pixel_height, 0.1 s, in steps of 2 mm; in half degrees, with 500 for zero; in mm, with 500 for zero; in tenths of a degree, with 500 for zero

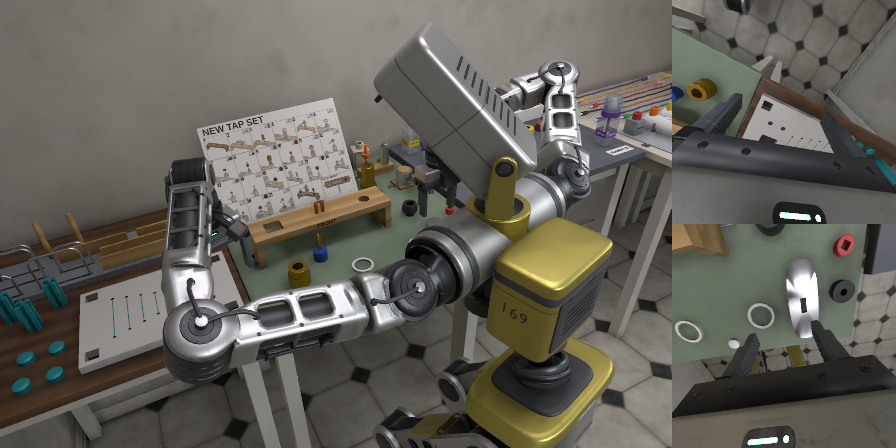R 204 651 1004, 0 100 0, 89 1 45, 73. L -261 555 671, 0 100 0, -77 0 -63, 110. Base. Camera 1535, -5 56 83, 100 8 0

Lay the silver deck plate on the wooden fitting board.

R443215421500504499497 L220274490 B500500500
